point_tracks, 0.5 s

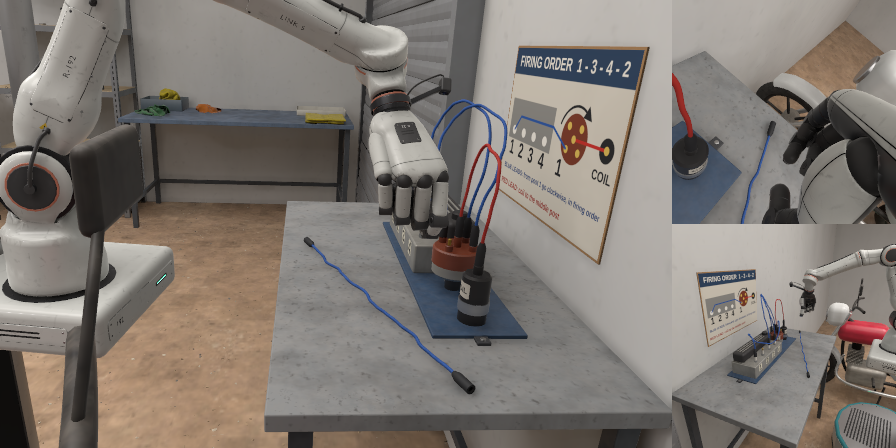R 135 10 852, 3 88 48, 26 45 -85, 15, tips 24 41 154, 25 92 157, 9 62 105, -14 57 94, -30 55 85. Base. Camera 474, 4 -94 -33
0: (420.0, 161.2, 0.795)
1: (412.2, 224.1, 0.867)
2: (420.4, 233.8, 0.837)
3: (0.024, 0.041, 0.154)
4: (0.025, 0.092, 0.157)
5: (0.009, 0.062, 0.105)
6: (-0.014, 0.057, 0.094)
7: (-0.030, 0.055, 0.085)
base: (0.000, 0.000, 0.000)

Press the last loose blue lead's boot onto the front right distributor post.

0: (434.9, 218.5, 0.753)
1: (451.5, 287.8, 0.798)
2: (449.1, 297.6, 0.767)
4: (0.024, 0.092, 0.156)
6: (-0.014, 0.057, 0.093)
7: (-0.029, 0.055, 0.085)
